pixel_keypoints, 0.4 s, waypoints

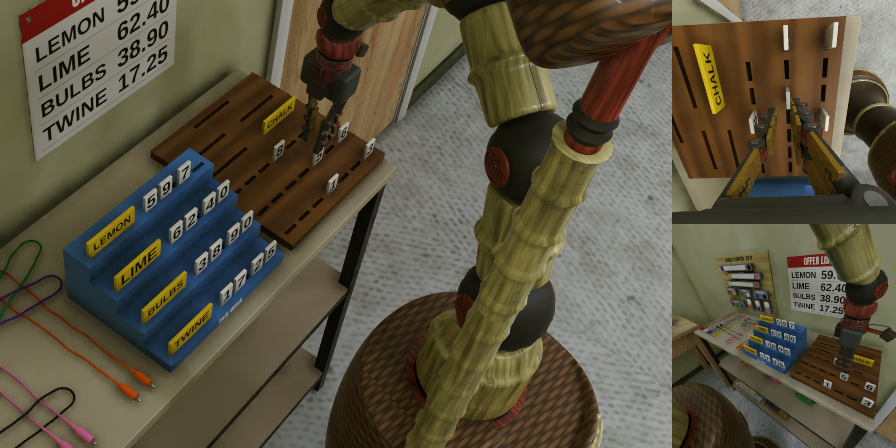R -36 -162 1722, -18 63 76, 81 53 -25, 18. Camera 1302, 17 -63 -76

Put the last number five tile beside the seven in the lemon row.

R498297508478360508495376508
